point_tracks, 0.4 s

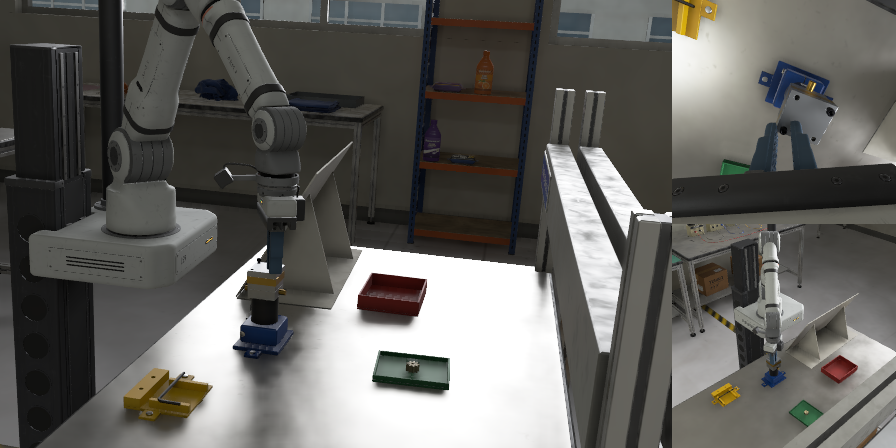R -102 66 1316, -5 97 25, -23 -25 94, 14. Base. Camera 1349, 5 -97 -25
0: (275.8, 192.3, 1.286)
1: (275.0, 266.4, 1.300)
2: (271.7, 260.2, 1.332)
base: (0.000, 0.000, 0.000)

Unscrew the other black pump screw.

0: (275.5, 192.4, 1.287)
1: (266.8, 265.6, 1.303)
2: (279.6, 261.2, 1.330)
